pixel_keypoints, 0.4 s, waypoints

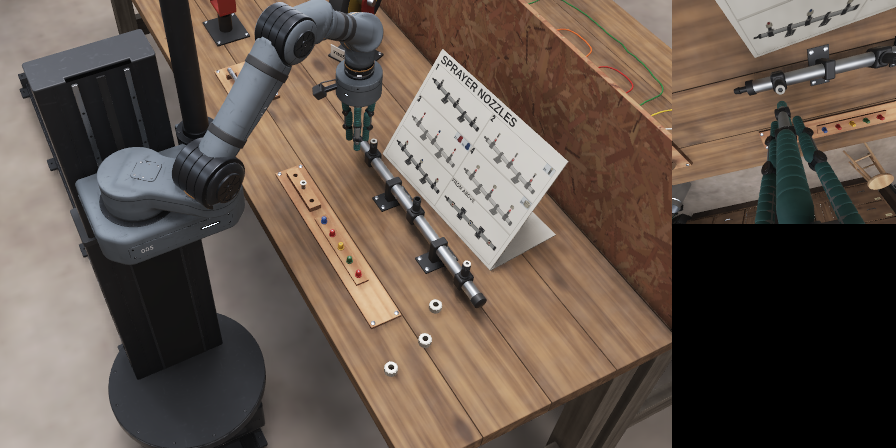R 49 -197 1840, 0 64 77, 84 42 -35, 28. Base. Camera 1426, 0 -64 -77

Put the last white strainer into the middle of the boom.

R465362502459411503474426501
